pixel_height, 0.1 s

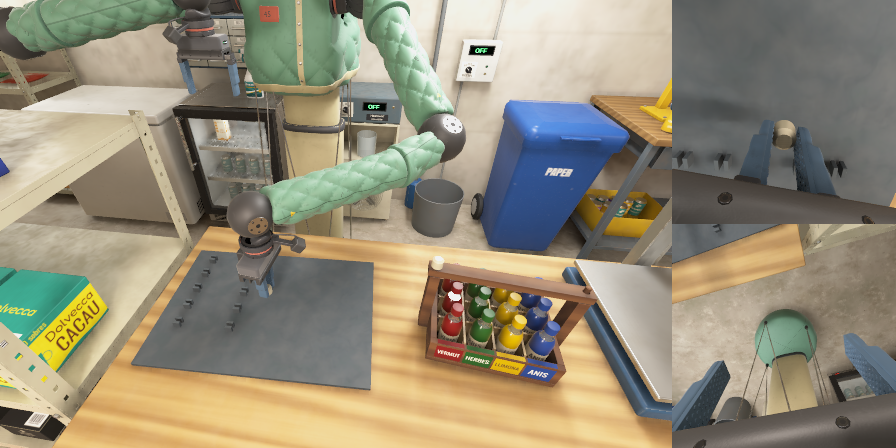R -312 245 856, 0 100 0, -98 0 18, 110. L -163 577 492, 0 100 -1, -25 0 -97, 21. Base. Camera 643, 0 62 78, 100 1 0

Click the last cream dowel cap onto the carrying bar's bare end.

R213088398500500500500 L282279099500500500479 B500500500
